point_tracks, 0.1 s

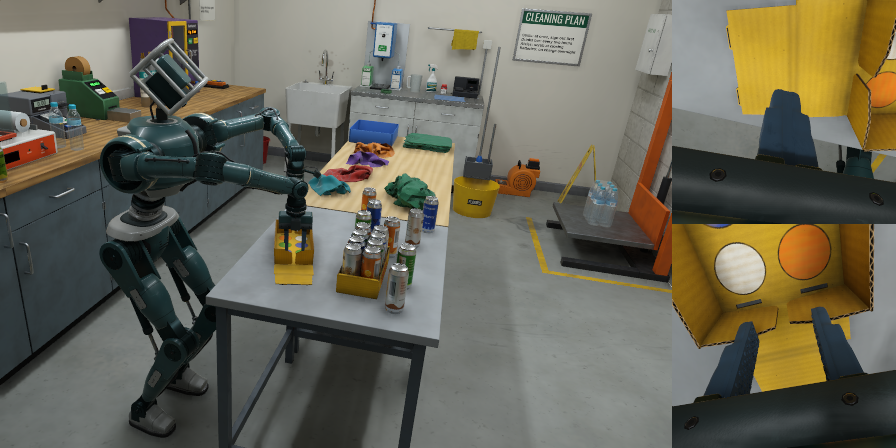R -139 76 1786, -5 92 38, 100 2 9, 44. L -165 -75 2087, -7 93 37, -17 36 -92, 0. Base. Camera 1659, 7 -92 -39
0: (294.8, 212.5, 1.740)
1: (284.5, 245.4, 1.783)
2: (303.3, 245.8, 1.788)
10: (294.4, 175.0, 2.042)
11: (292.7, 204.9, 2.078)
12: (293.9, 203.3, 2.096)
base: (0.000, 0.000, 0.000)

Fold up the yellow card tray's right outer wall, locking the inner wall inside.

0: (294.6, 217.4, 1.746)
1: (283.5, 249.8, 1.789)
2: (302.7, 250.4, 1.795)
10: (294.8, 174.3, 2.047)
11: (293.6, 204.2, 2.083)
12: (294.0, 202.5, 2.101)
